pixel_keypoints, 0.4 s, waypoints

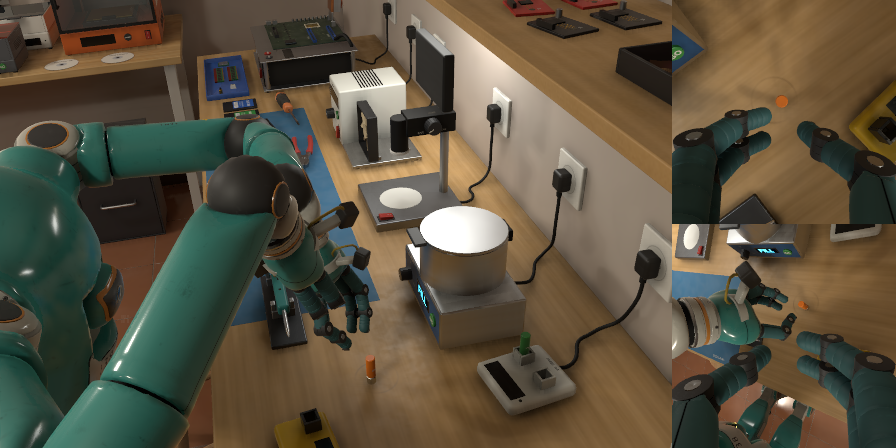R -23 73 814, 24 42 87, 45 75 -49, 21, tips 0 -20 146, 12 19 147, -12 18 146. L 21 156 982, 38 86 34, -47 50 -73, 21, tips 0 20 146, 12 -18 147, -12 -18 147. Camera 747, -7 -84 -53

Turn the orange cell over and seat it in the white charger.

R450530500472567502489611499t500500500i500501500m500501500 L495575502520691502533664502t500500500i500500500m500500500
